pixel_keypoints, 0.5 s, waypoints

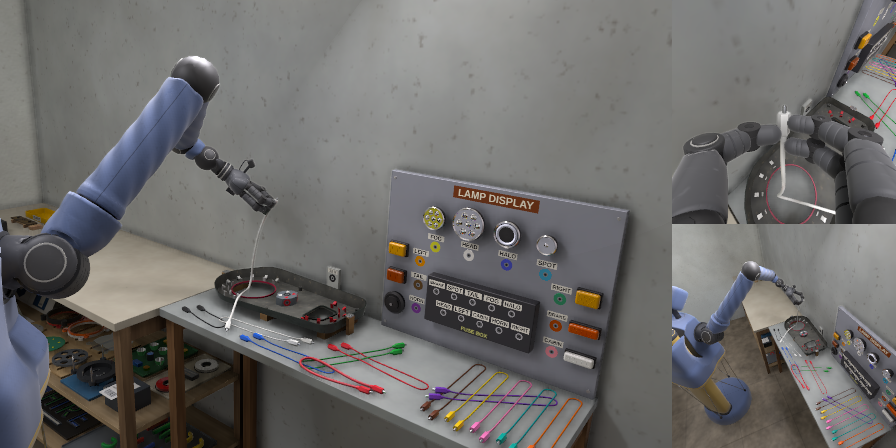R -213 -60 2013, 77 58 27, 7 35 -93, 4, tips 0 -15 159, 15 13 160, -15 12 160. Base. Camera 832, 4 -96 -28

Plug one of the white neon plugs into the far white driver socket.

R392426493417458506418460511t500516491i500484490m500486491 B500500500
